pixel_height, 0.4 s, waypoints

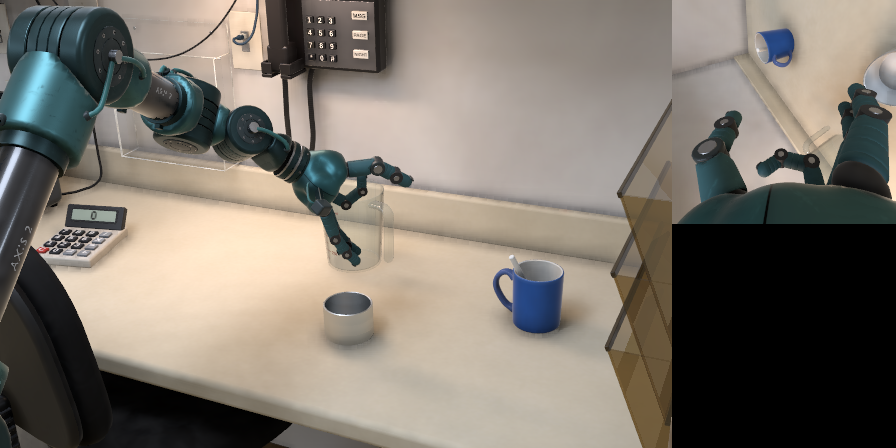R 37 557 1303, 79 59 17, -61 79 3, 126, tips 0 -64 145, 35 78 145, 12 74 147, -12 94 136, -35 -22 98. Camera 765, -2 41 91, 100 5 0

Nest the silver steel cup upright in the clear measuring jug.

R378242155501499501500t500501500i500500500m500500500r500504497l500500500
